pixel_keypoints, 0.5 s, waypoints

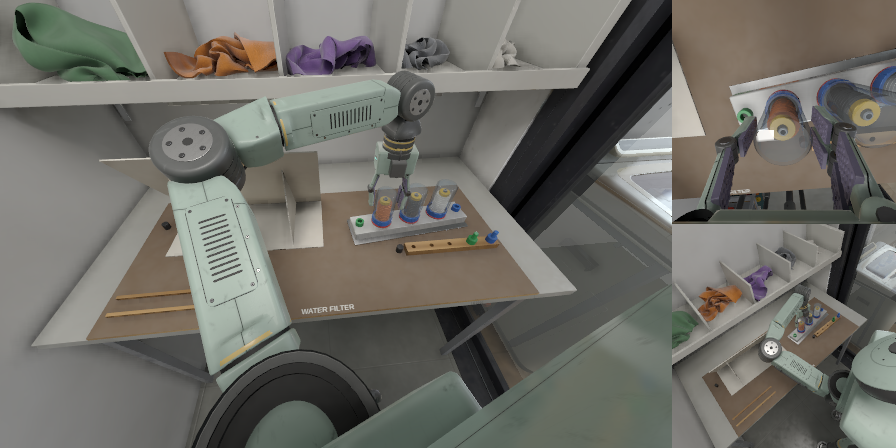R 131 -65 587, 0 68 73, 100 1 -1, 63. Base. Head -24 47. Camera 1306, 0 -68 -73

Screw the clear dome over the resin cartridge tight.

R557401499542473467554452531 B500500500 E504500
